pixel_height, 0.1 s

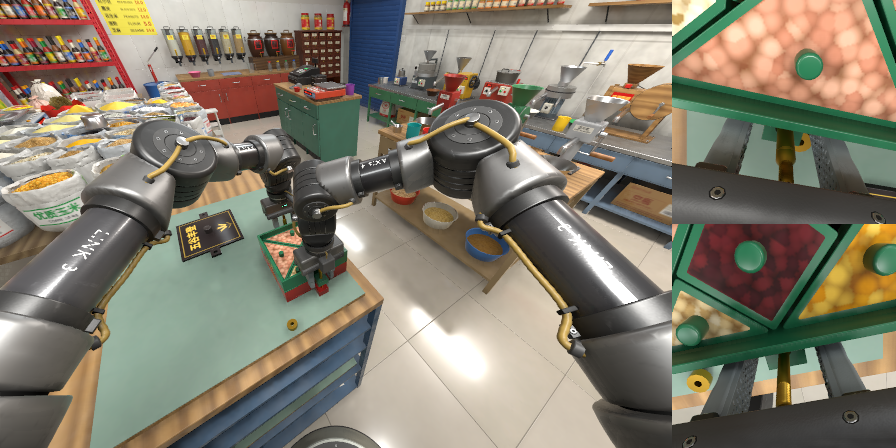R -39 495 348, 0 100 0, 84 0 54, 46. L -161 493 540, 0 100 0, -84 0 -54, 46. Base. Camera 572, 0 66 75, 100 0 0

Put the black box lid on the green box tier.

R320275084 L285226084501500500496
